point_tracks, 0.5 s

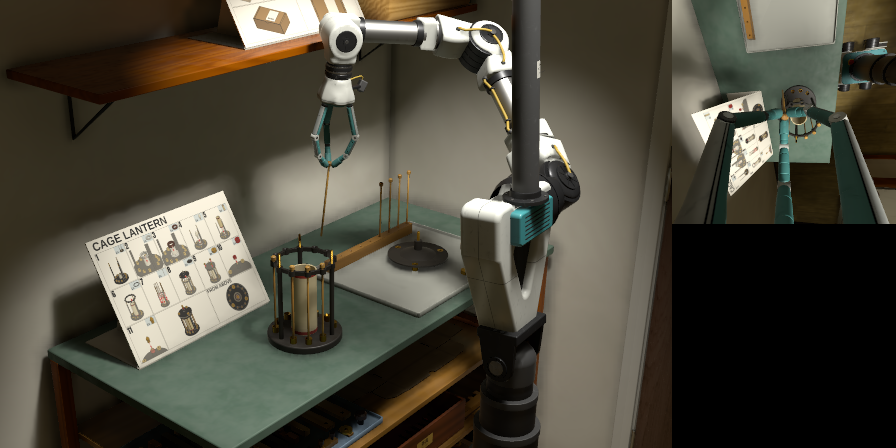R -15 -142 2187, -10 90 43, 25 44 -86, 6, tips 0 -9 198, 9 5 199, -9 5 199. Base. Camera 1108, 0 -92 -38
0: (333.4, 111.2, 2.136)
1: (326.9, 158.8, 2.199)
2: (329.8, 163.2, 2.176)
3: (0.000, -0.009, 0.198)
4: (0.009, 0.005, 0.199)
5: (-0.009, 0.005, 0.199)
base: (0.000, 0.000, 0.000)

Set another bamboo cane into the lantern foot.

0: (297.7, 98.7, 2.034)
1: (290.5, 148.9, 2.095)
2: (292.2, 152.6, 2.078)
3: (0.000, 0.003, 0.194)
4: (-0.007, -0.004, 0.192)
5: (0.008, -0.003, 0.192)
